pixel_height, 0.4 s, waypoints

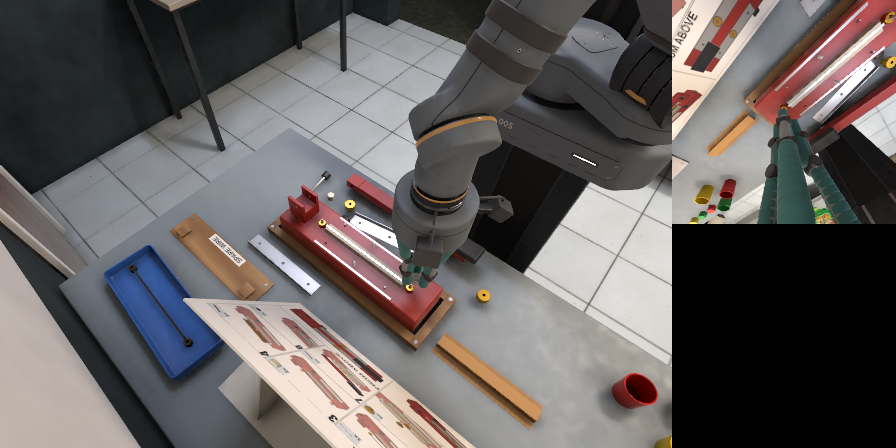R 112 556 306, 1 100 0, -73 1 68, 15. Base. Camera 665, -2 80 59, 100 3 0

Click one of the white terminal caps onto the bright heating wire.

R411276098500500501492 B500500500
